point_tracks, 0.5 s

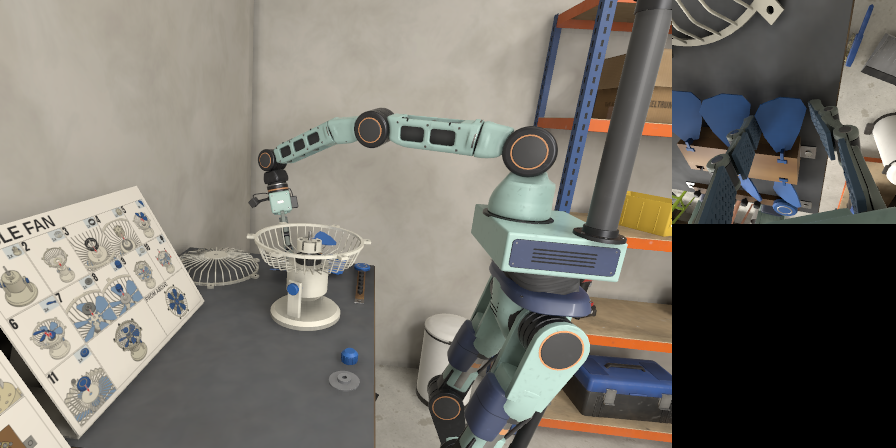R -142 85 1240, 17 98 5, -14 -2 99, 59. Base. Camera 449, 7 -96 -26
0: (281.2, 211.9, 1.235)
1: (288.6, 252.1, 1.201)
2: (287.8, 249.8, 1.280)
base: (0.000, 0.000, 0.000)

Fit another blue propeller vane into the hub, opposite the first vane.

0: (281.2, 211.8, 1.235)
1: (288.4, 251.3, 1.225)
2: (288.0, 250.4, 1.256)
